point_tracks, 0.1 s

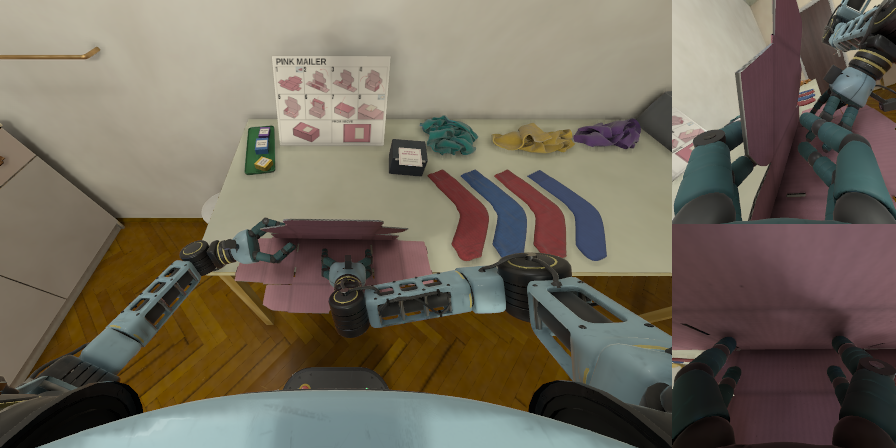R 28 94 647, 1 -29 96, -100 -2 1, 99, tips 18 -58 131, 19 58 131, -19 58 131, -19 -58 131. L -122 35 600, 97 -23 4, 23 96 -18, 32, tips 19 24 131, 19 -25 131, -19 -25 131, -19 24 131. Base. Head 0 54. Camera 1390, 0 -58 -81
0: (346.7, 281.0, 0.532)
1: (367.4, 258.2, 0.646)
2: (323.2, 257.4, 0.648)
3: (0.018, -0.058, 0.131)
4: (0.019, 0.058, 0.131)
5: (-0.019, 0.058, 0.131)
6: (-0.019, -0.058, 0.131)
10: (239.0, 247.8, 0.596)
11: (288.4, 247.0, 0.595)
12: (284.3, 226.7, 0.605)
13: (0.019, 0.024, 0.131)
14: (0.019, -0.025, 0.131)
15: (-0.019, -0.025, 0.131)
16: (-0.019, 0.024, 0.131)
base: (0.000, 0.000, 0.000)
head: (-0.002, 0.950)

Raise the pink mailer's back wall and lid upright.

0: (346.6, 282.2, 0.539)
1: (367.7, 259.6, 0.654)
2: (322.5, 259.2, 0.655)
3: (0.021, -0.056, 0.132)
4: (0.019, 0.063, 0.129)
10: (239.9, 256.4, 0.604)
11: (288.5, 256.2, 0.602)
12: (283.9, 235.9, 0.601)
14: (0.019, -0.024, 0.131)
15: (-0.019, -0.022, 0.130)
